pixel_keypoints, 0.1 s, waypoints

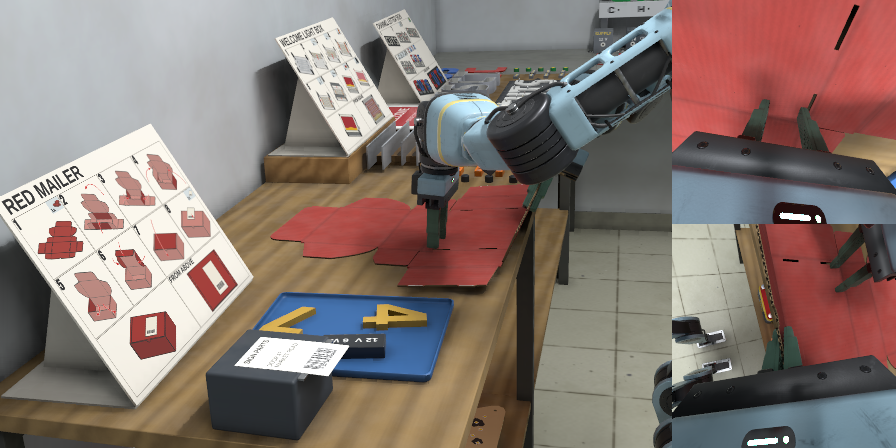R 350 -38 1589, -44 90 -9, -89 -41 20, 3. L 177 22 1562, 0 94 34, -34 32 -88, 40. Base. Camera 541, -6 -95 -31

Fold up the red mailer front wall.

R706373503693468501683464501 L601424500596529502603513499 B500500500
